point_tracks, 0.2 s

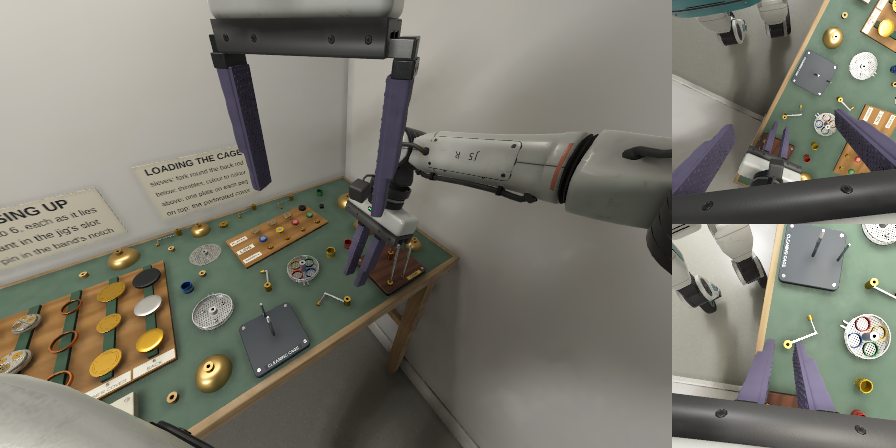R 40 103 489, -26 85 45, -57 -52 64, 24. L -22 -39 256, 0 77 64, -93 -23 28, 128. Base. Camera 1361, 0 -77 -64
0: (374.2, 223.5, 0.434)
1: (361.4, 280.5, 0.475)
2: (347.9, 266.5, 0.503)
10: (306.1, 49.2, 0.180)
11: (256.7, 175.1, 0.277)
12: (382.7, 201.2, 0.236)
base: (0.000, 0.000, 0.000)

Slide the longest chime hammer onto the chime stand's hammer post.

0: (366.9, 237.5, 0.456)
1: (354.1, 290.5, 0.497)
2: (342.0, 276.2, 0.525)
10: (306.7, 49.2, 0.180)
11: (257.1, 175.0, 0.277)
12: (383.1, 201.0, 0.236)
